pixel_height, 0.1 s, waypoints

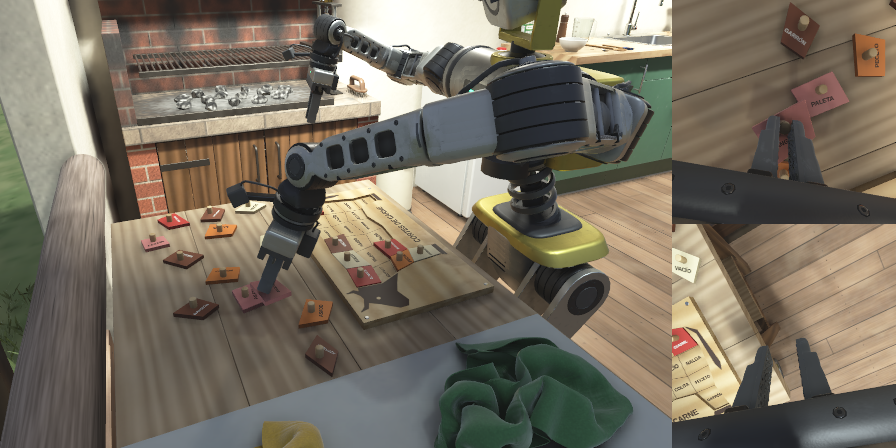R -65 327 1204, -24 97 -3, -16 0 99, 25. L -107 425 618, -37 93 6, 15 0 99, 11. Base. Camera 498, 0 47 88, 100 0 0

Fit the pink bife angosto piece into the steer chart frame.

R310115171 L297237081500499500497 B500500500
